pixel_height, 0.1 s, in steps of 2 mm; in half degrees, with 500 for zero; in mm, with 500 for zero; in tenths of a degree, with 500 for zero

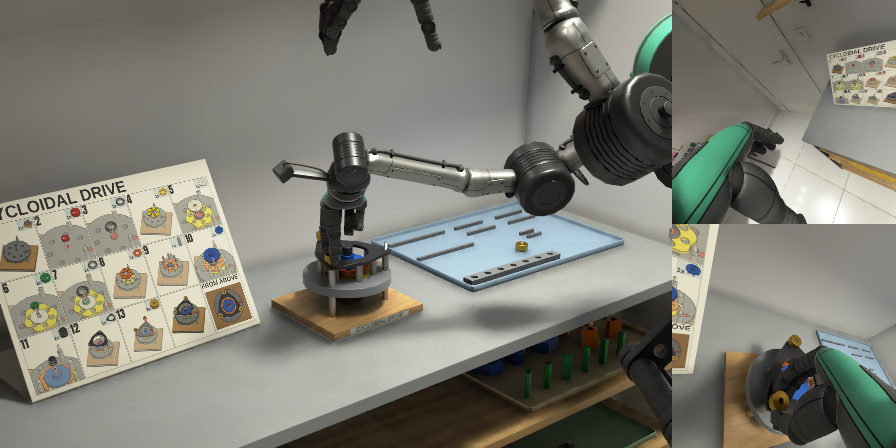R -7 637 1639, -2 100 -1, -8 0 100, 17, tips 12 30 124, 24 62 125, 6 62 125, -11 43 56, -22 42 51. L 53 206 1198, 0 100 -1, 100 0 3, 96, tips 15 12 123, 21 -106 124, 4 -106 125, -13 -107 122, -28 -104 102. Base. Camera 1572, 0 34 94, 100 0 0

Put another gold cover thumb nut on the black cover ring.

R331253467501504499485t506517495i500494498m500493497r500500500l501499500 L380040683500500500500 B500500500
